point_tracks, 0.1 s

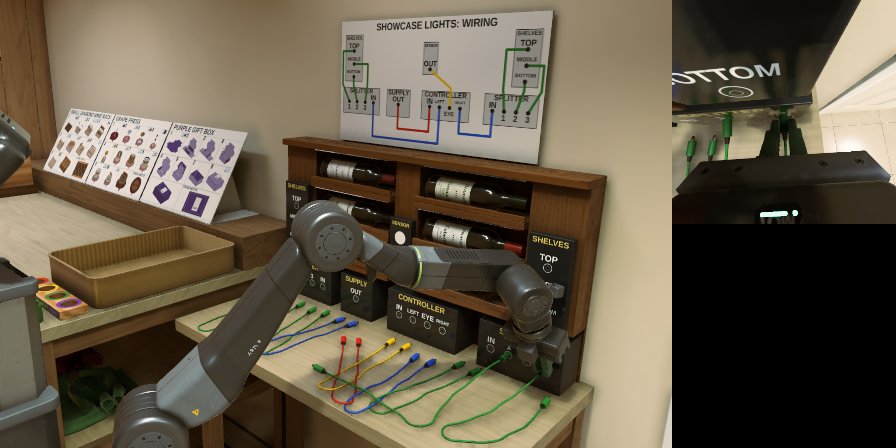R 411 287 1168, 34 74 58, 72 19 -66, 11. Base. Camera 1414, 1 -97 -26
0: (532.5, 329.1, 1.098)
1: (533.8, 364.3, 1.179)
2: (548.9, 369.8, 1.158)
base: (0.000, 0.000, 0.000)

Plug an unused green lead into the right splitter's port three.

0: (532.7, 329.5, 1.100)
1: (530.3, 362.2, 1.187)
2: (554.5, 371.1, 1.154)
